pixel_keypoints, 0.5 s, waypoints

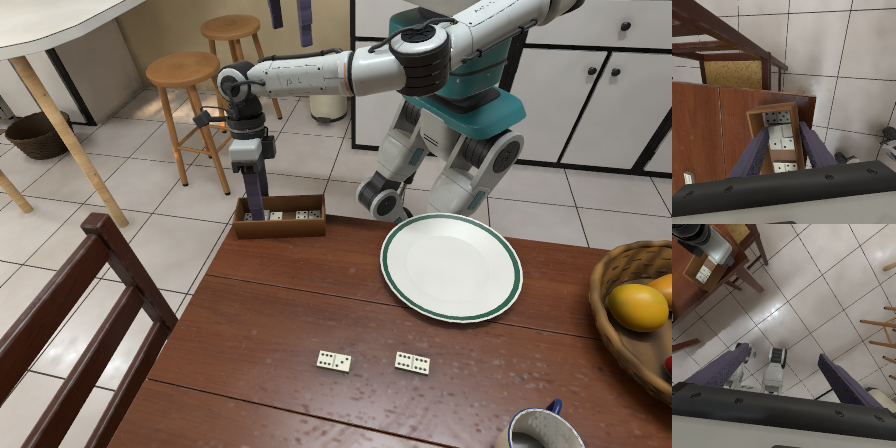R -100 -430 839, 4 70 72, -54 -59 60, 128. L -154 -25 783, 4 85 53, -1 -53 85, 56. Camera 567, -4 -69 -72

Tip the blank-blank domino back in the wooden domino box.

R447128500 L420386545428468503422479500
